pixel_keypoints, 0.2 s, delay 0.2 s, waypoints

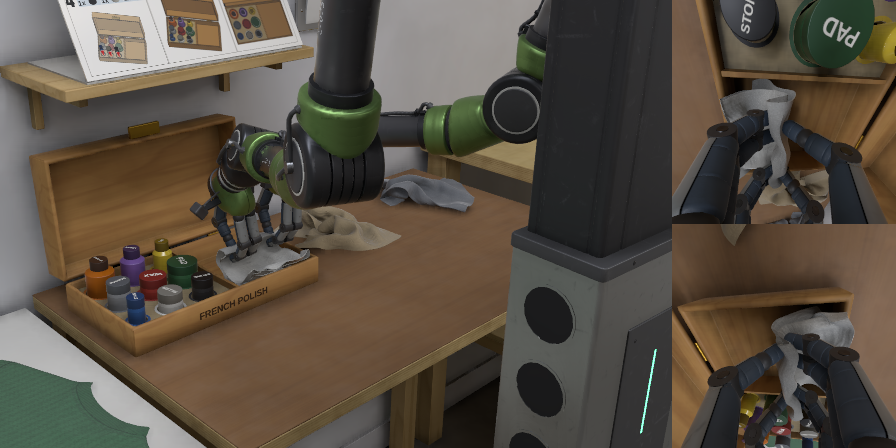R -114 21 1558, -19 90 39, 68 41 -60, 0, tips 0 -7 143, 12 9 145, -12 9 145. L -175 44 1504, -1 84 55, -68 -41 61, 0, tips 0 7 141, 12 -10 145, -12 -11 145. Base. Camera 1527, 1 -92 -39

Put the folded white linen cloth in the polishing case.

R434431521424520517430526516t500508497i500493497m500493497 L384454522387540517394546517t500481489i500519491m500519491 B500500500
